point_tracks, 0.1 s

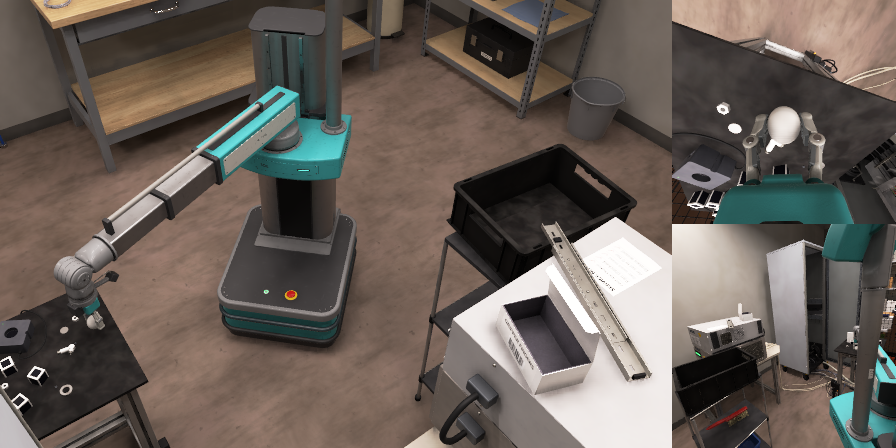R -641 259 1697, 0 71 70, 84 38 -39, 34. Camera 1433, 0 -71 -70
0: (80.8, 291.8, 1.613)
1: (86.6, 316.1, 1.708)
2: (100.5, 325.0, 1.687)

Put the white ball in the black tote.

0: (77.7, 284.6, 1.593)
1: (84.1, 309.9, 1.687)
2: (97.4, 318.4, 1.667)
